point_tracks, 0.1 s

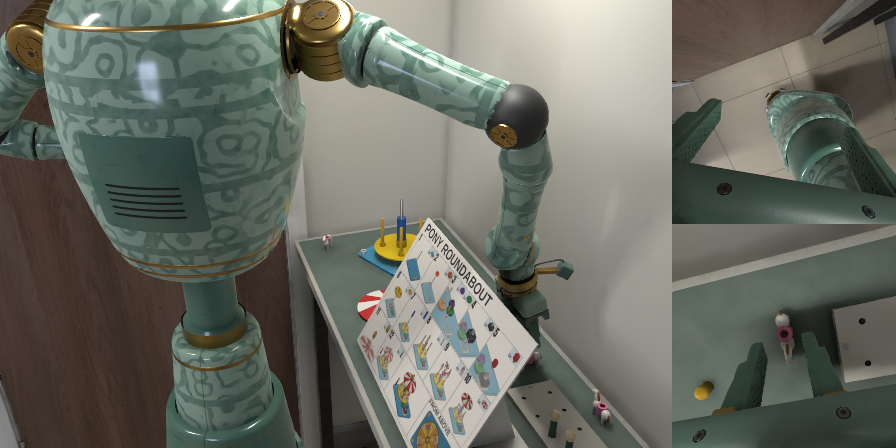R 363 211 1290, 27 82 50, 25 44 -86, 34. L -387 0 1538, 10 77 62, 95 11 -29, 110. Base. Camera 866, -4 -89 -46
0: (518.3, 285.4, 1.231)
1: (520.3, 326.9, 1.313)
2: (534.5, 343.3, 1.267)
10: (148.1, 179.6, 1.463)
11: (188.3, 226.2, 1.519)
12: (137.7, 219.8, 1.557)
base: (0.000, 0.000, 0.000)

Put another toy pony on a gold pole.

0: (517.8, 288.4, 1.234)
1: (520.0, 329.6, 1.316)
2: (534.2, 346.0, 1.270)
10: (148.1, 179.6, 1.464)
11: (188.3, 226.2, 1.519)
12: (137.7, 219.8, 1.558)
